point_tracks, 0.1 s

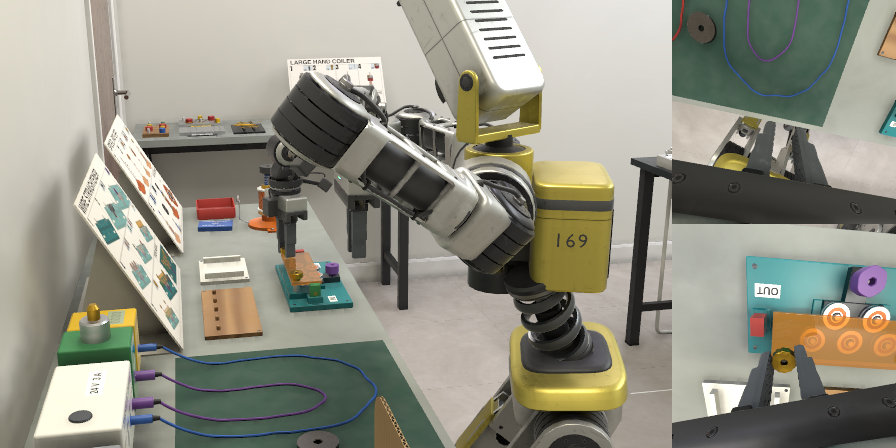R -102 52 1749, 1 96 27, 46 24 -85, 25. L 31 34 1261, 1 96 28, -18 -27 95, 21. Base. Camera 1413, -1 -96 -28
0: (284.4, 191.7, 1.716)
1: (281.2, 245.3, 1.768)
2: (290.1, 251.0, 1.730)
10: (355.3, 167.0, 1.227)
11: (353.0, 241.7, 1.280)
12: (358.5, 249.9, 1.241)
base: (0.000, 0.000, 0.000)

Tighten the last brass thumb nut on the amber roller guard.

0: (289.1, 192.1, 1.715)
1: (286.2, 246.7, 1.758)
2: (285.4, 249.7, 1.739)
10: (355.5, 166.9, 1.227)
11: (353.2, 241.6, 1.280)
12: (358.8, 249.8, 1.241)
